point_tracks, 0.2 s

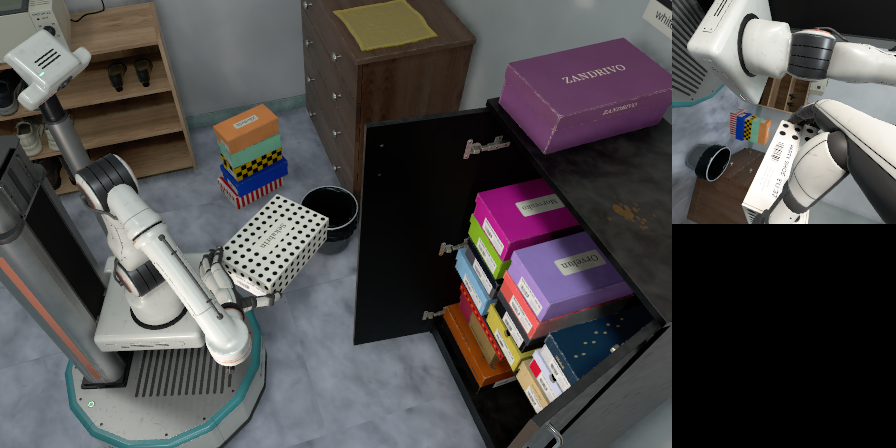R -228 143 1362, 44 -26 86, -86 -39 32, 136, tips 22 -25 169, 30 159 170, 6 158 172, -17 164 163, -40 150 144. Base. Camera 1870, 0 -64 -77
0: (217.1, 296.0, 1.258)
1: (271.4, 291.6, 1.336)
2: (222.4, 266.1, 1.387)
3: (0.022, -0.025, 0.169)
4: (0.030, 0.159, 0.170)
5: (0.006, 0.158, 0.172)
6: (-0.017, 0.164, 0.163)
7: (-0.040, 0.150, 0.144)
base: (0.000, 0.000, 0.000)

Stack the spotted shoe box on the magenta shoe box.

0: (215.5, 292.0, 1.244)
1: (270.5, 287.4, 1.322)
2: (220.9, 261.8, 1.373)
3: (0.017, 0.006, 0.175)
4: (0.030, 0.139, 0.176)
5: (0.006, 0.148, 0.174)
6: (-0.016, 0.154, 0.167)
7: (-0.040, 0.152, 0.143)
